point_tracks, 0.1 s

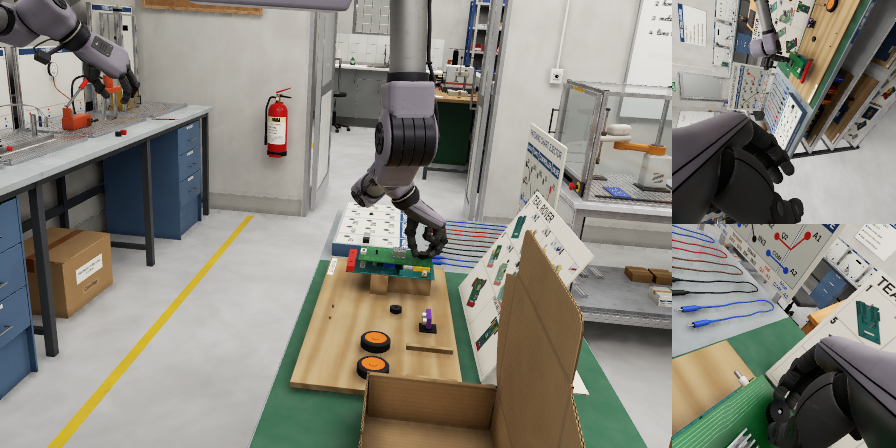R 205 64 1396, -6 95 32, 97 -2 22, 21, tips 12 29 124, 22 65 125, 5 65 126, -12 43 55, -28 40 51. L -485 -283 1297, -14 52 84, -99 -16 -7, 24, tips 15 -27 124, 22 -66 125, 5 -67 125, -11 -40 66, -27 -38 59. Base. Camera 597, 6 -95 -31
0: (427.1, 201.4, 1.358)
1: (413.6, 250.4, 1.391)
2: (430.0, 249.9, 1.400)
3: (0.012, 0.029, 0.124)
4: (0.022, 0.065, 0.125)
5: (0.005, 0.065, 0.126)
6: (-0.012, 0.043, 0.055)
7: (-0.028, 0.040, 0.051)
10: (103.7, 52.5, 1.196)
11: (103.9, 92.4, 1.296)
12: (124.4, 95.8, 1.299)
13: (0.015, -0.027, 0.124)
14: (0.022, -0.066, 0.125)
15: (0.005, -0.067, 0.125)
16: (-0.011, -0.040, 0.066)
17: (-0.027, -0.038, 0.059)
base: (0.000, 0.000, 0.000)

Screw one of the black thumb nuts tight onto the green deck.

0: (427.2, 200.9, 1.357)
1: (413.1, 249.9, 1.390)
2: (430.7, 249.4, 1.400)
3: (0.012, 0.027, 0.124)
4: (0.022, 0.067, 0.125)
5: (0.005, 0.067, 0.126)
6: (-0.012, 0.043, 0.056)
7: (-0.027, 0.040, 0.051)
10: (103.7, 52.5, 1.196)
11: (103.8, 92.3, 1.296)
12: (124.4, 95.8, 1.299)
14: (0.022, -0.067, 0.125)
17: (-0.027, -0.037, 0.059)
